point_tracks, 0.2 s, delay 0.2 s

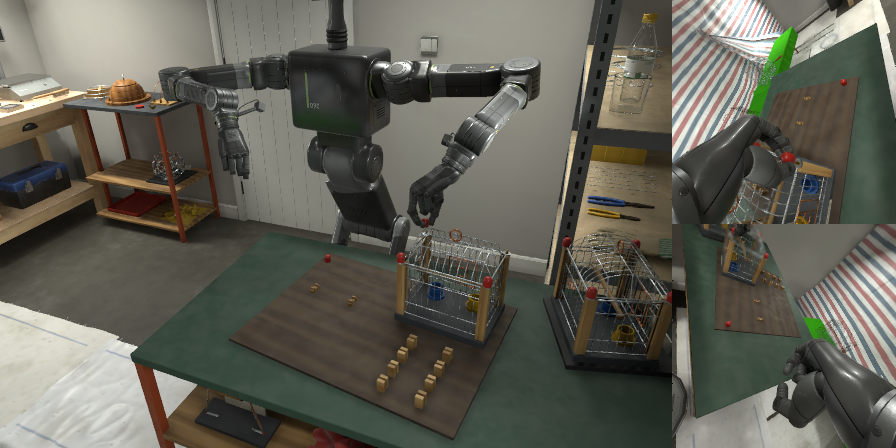R -257 -128 1400, 4 88 46, 35 42 -84, 4, tips 17 33 106, 18 61 108, 6 43 74, -10 40 66, -22 39 59. L 211 -8 1185, 3 94 35, 97 -11 20, 9, tips 15 -34 124, 24 -59 125, 6 -57 125, -10 -43 56, -22 -41 51. Base. Camera 757, -4 -88 -47
0: (236.8, 135.3, 1.345)
1: (241.9, 175.4, 1.411)
2: (243.5, 178.4, 1.390)
3: (0.017, 0.033, 0.106)
4: (0.018, 0.061, 0.108)
5: (0.006, 0.043, 0.074)
6: (-0.010, 0.040, 0.066)
7: (-0.022, 0.039, 0.059)
10: (426.2, 170.1, 1.143)
11: (430.3, 219.0, 1.188)
12: (418.8, 220.3, 1.182)
13: (0.015, -0.034, 0.124)
14: (0.024, -0.059, 0.125)
15: (0.006, -0.057, 0.125)
16: (-0.010, -0.043, 0.056)
17: (-0.022, -0.041, 0.051)
base: (0.000, 0.000, 0.000)

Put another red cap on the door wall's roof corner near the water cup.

0: (236.8, 135.3, 1.345)
1: (241.8, 175.5, 1.410)
2: (243.4, 178.4, 1.390)
3: (0.018, 0.033, 0.106)
7: (-0.022, 0.039, 0.060)
10: (429.2, 171.0, 1.142)
11: (431.5, 220.1, 1.186)
12: (423.4, 221.0, 1.182)
13: (0.016, -0.042, 0.122)
14: (0.023, -0.052, 0.123)
15: (0.006, -0.054, 0.124)
16: (-0.011, -0.042, 0.056)
17: (-0.021, -0.041, 0.052)
